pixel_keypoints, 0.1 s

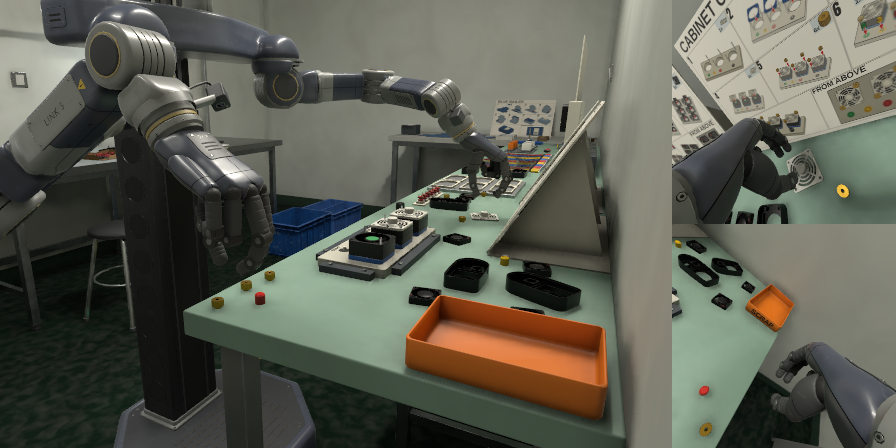R -111 36 511, -1 97 26, 88 13 -45, 23, tips 15 28 124, 24 66 126, 6 66 125, -10 40 66, -22 39 59. L 347 -75 1076, 0 97 26, -99 -3 14, 30, tips 15 -24 125, 24 -69 125, 6 -69 125, -10 -40 66, -22 -39 60. Base. Camera 267, 0 -97 -26

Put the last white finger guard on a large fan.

R392382500381543502416553498t500500500i500500500m500500500r500500500l500500501 L652387505636465506658465506t500500500i500500500m500500500r500500500l500499500 B500500500
